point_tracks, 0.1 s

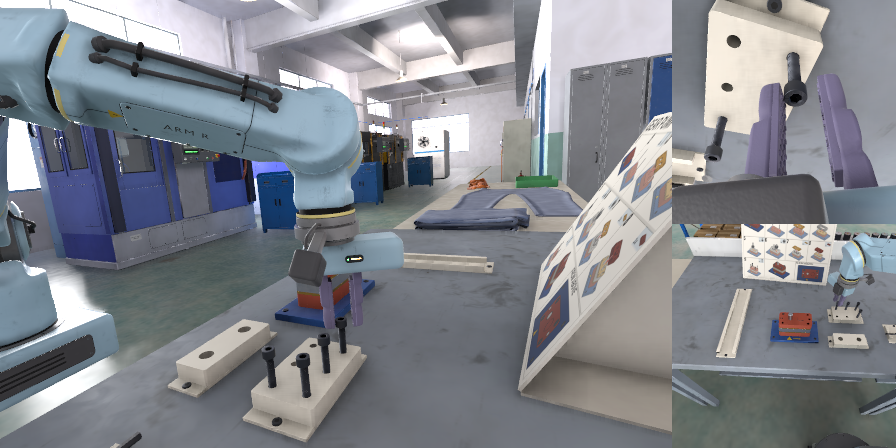R -2 103 393, 8 98 17, 100 -9 4, 19. Camera 237, -8 -98 -18
0: (324.5, 208.7, 0.372)
1: (316.3, 316.0, 0.392)
2: (350.9, 312.6, 0.394)

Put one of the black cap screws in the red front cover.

0: (324.5, 207.8, 0.372)
1: (324.8, 314.4, 0.393)
2: (342.5, 312.7, 0.393)
